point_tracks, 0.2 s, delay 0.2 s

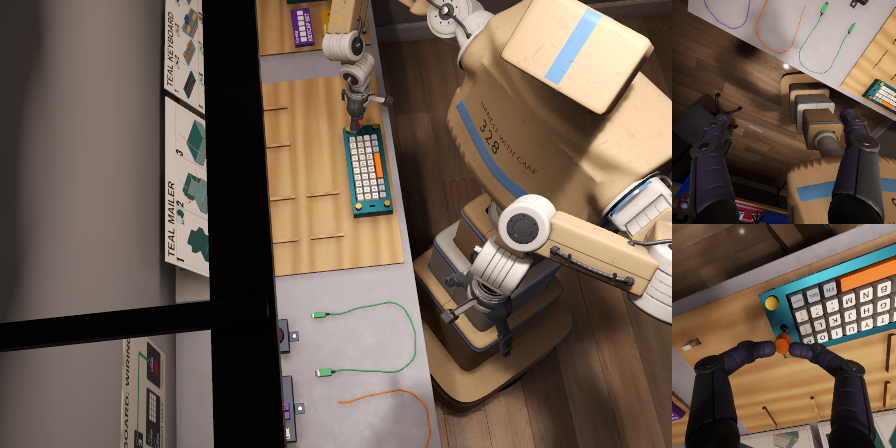R 59 -262 1841, 4 41 91, -26 88 -39, 12, tips 0 -17 130, 0 12 131. L 240 156 1198, 4 42 91, -56 -74 37, 126, tips 0 75 146, 0 -74 147. Base. Camera 1633, -3 -42 -91
0: (357.0, 96.1, 1.732)
1: (359.3, 117.5, 1.847)
2: (356.2, 127.8, 1.835)
3: (0.000, -0.017, 0.130)
4: (0.000, 0.012, 0.131)
10: (487.9, 291.2, 1.089)
11: (450.0, 281.3, 1.225)
12: (504.3, 349.5, 1.171)
13: (0.000, 0.075, 0.146)
14: (0.000, -0.074, 0.147)
base: (0.000, 0.000, 0.000)

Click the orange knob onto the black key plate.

0: (358.9, 98.1, 1.737)
1: (360.4, 121.3, 1.850)
2: (358.5, 127.6, 1.843)
3: (0.000, -0.007, 0.125)
4: (0.000, -0.002, 0.123)
10: (487.9, 291.4, 1.089)
11: (449.9, 281.4, 1.225)
12: (504.3, 349.6, 1.171)
